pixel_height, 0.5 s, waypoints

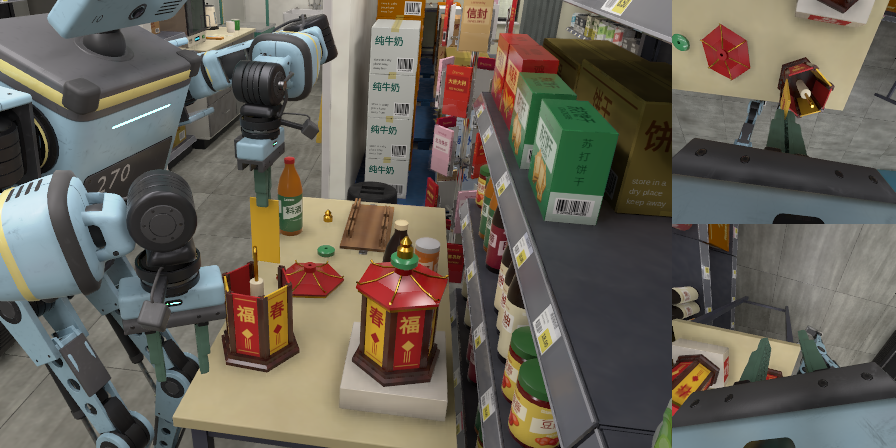R -178 460 534, 0 100 0, -95 0 -31, 39. L -123 412 928, -1 100 0, -24 0 -97, 2. Base. Camera 701, 1 44 90, 100 -2 0

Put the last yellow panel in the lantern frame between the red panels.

R181364241 L263203280500500500498 B500500500
